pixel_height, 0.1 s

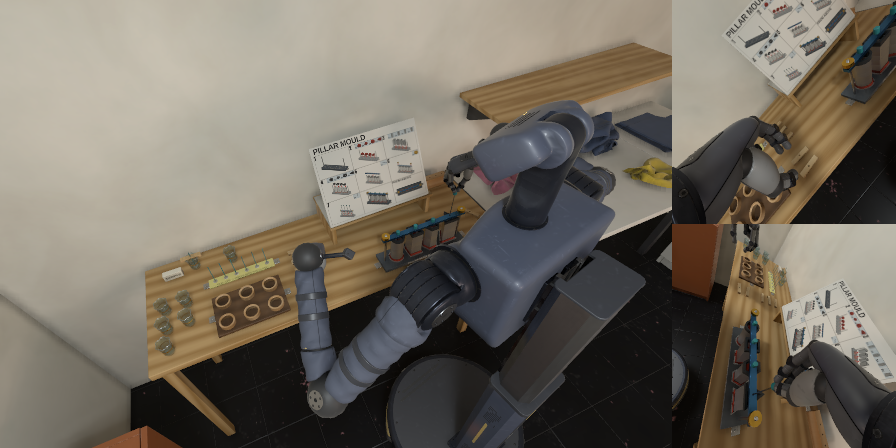R 336 826 921, 0 100 0, -99 0 14, 0, tips 16 41 125, 22 52 125, 4 52 124, -10 40 66, -21 39 59. L -117 880 652, 0 100 0, 7 0 -100, 31, tips 16 -24 124, 24 -70 125, 7 -70 125, -10 -40 66, -22 -39 59. Base. Camera 1097, -6 72 69, 100 8 0

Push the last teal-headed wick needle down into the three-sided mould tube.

R454191252500500500500t500502499i499498498m500501500r500500500l500500499 L320269217500500500499t500500500i500500500r500500499l500500500 B500500500
